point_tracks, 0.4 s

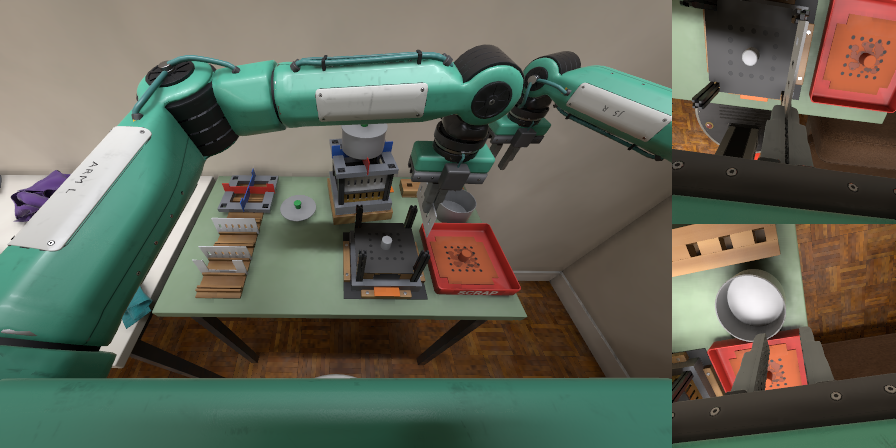R 412 -155 634, 0 64 77, 100 1 -1, 30. L 177 -35 459, 0 64 77, 100 4 -3, 1. Base. Head 0 50. Camera 575, 0 -64 -77
0: (521.2, 118.3, 0.542)
1: (484.5, 163.0, 0.635)
2: (503.9, 163.1, 0.634)
10: (453.0, 148.3, 0.367)
11: (434.8, 204.4, 0.459)
12: (423.6, 203.9, 0.459)
base: (0.000, 0.000, 0.000)
head: (-0.001, 0.874)

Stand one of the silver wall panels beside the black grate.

0: (520.6, 118.2, 0.542)
1: (484.0, 162.9, 0.635)
2: (503.4, 163.0, 0.635)
10: (451.7, 166.9, 0.392)
11: (434.5, 216.1, 0.484)
12: (424.4, 216.0, 0.485)
